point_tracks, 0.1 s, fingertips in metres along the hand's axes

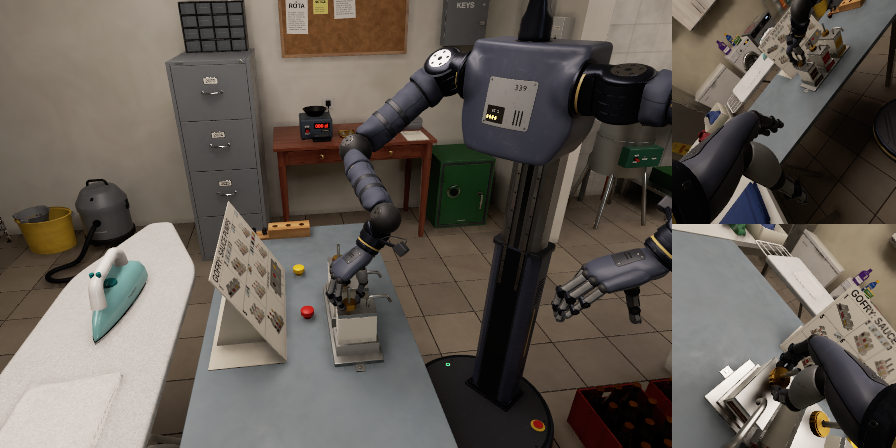R 32 188 1064, 3 89 46, -91 21 -36, 26, tips 15 26 124, 24 66 125, 6 67 125, -10 40 58, -21 40 53. L 438 148 739, 2 89 46, 97 10 -23, 96, tips 15 12 123, 21 -106 124, 4 -106 125, -13 -107 122, -28 -104 102. Base. Camera 807, -2 -89 -46
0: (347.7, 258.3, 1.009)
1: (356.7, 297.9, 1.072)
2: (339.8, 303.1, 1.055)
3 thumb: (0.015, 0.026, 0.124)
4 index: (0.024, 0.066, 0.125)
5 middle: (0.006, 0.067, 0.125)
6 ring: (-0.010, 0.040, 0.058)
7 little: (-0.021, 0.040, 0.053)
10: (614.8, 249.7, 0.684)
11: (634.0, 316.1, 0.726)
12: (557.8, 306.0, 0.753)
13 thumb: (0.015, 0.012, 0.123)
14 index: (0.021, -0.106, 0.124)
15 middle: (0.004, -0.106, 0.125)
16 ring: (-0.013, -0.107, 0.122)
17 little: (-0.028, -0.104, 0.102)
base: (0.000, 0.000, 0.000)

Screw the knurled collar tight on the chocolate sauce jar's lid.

0: (347.8, 258.6, 1.008)
1: (354.7, 300.5, 1.063)
2: (341.9, 300.5, 1.064)
3 thumb: (0.018, 0.047, 0.118)
4 index: (0.022, 0.056, 0.122)
5 middle: (0.006, 0.057, 0.121)
6 ring: (-0.010, 0.041, 0.057)
7 little: (-0.021, 0.041, 0.052)
10: (614.7, 249.8, 0.684)
11: (634.0, 316.2, 0.726)
12: (557.8, 306.1, 0.753)
